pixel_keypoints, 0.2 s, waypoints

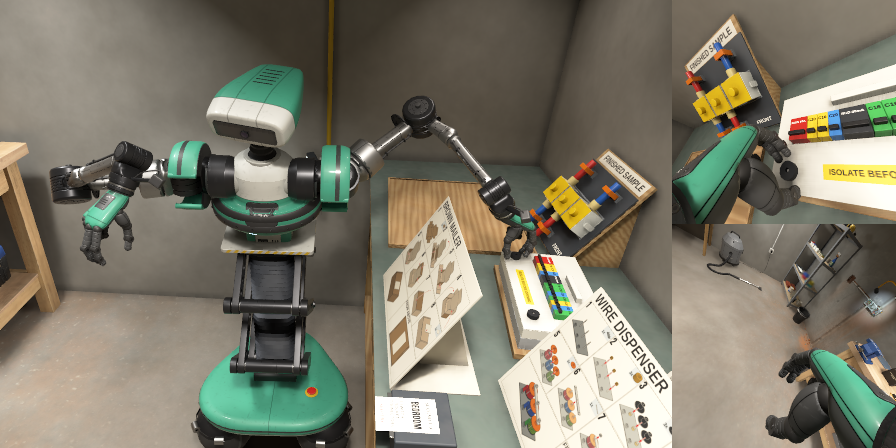R -504 64 1120, -2 87 49, -57 39 -72, 55, tips 15 12 124, 24 82 125, 6 82 125, -10 41 66, -21 39 60. L 495 80 1358, -3 88 47, -93 15 -34, 41, tips 15 -19 124, 24 -74 125, 6 -74 125, -10 -40 66, -21 -39 59. Base. Camera 826, 3 -87 -49

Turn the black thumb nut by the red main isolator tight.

R267470500293530500264551500t500500500i500500500m500500500r499500499l500500500 L688485500675548494681537506t500500500m500501500r500500500l500500500 B500500500
